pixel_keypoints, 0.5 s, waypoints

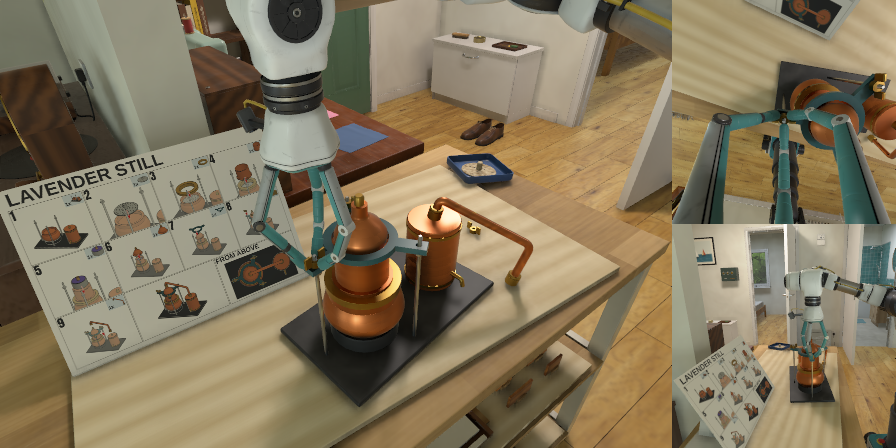R -27 44 541, 7 81 59, 93 -26 25, 13, tips 0 -14 198, 11 6 198, -11 6 197. Base. Camera 1329, -7 -81 -58

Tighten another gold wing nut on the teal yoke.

R467427500472547515485553483t500507499i491497497m507495498 B500500500
